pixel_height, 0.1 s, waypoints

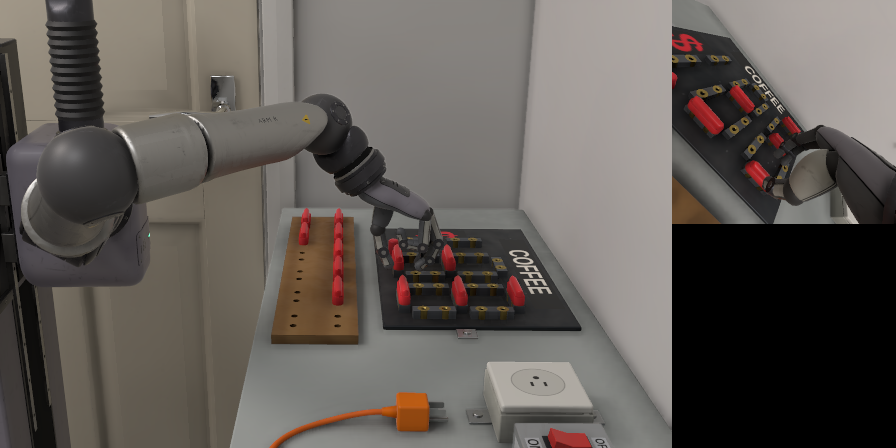R 86 374 944, 2 100 0, 100 -2 -1, 25, tips 12 21 104, 19 58 106, 5 58 105, -8 34 55. Base. Camera 426, 0 33 94, 100 0 0

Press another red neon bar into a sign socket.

R353260048499502500501t500499500i500500500m500500500r500500499 B500500500
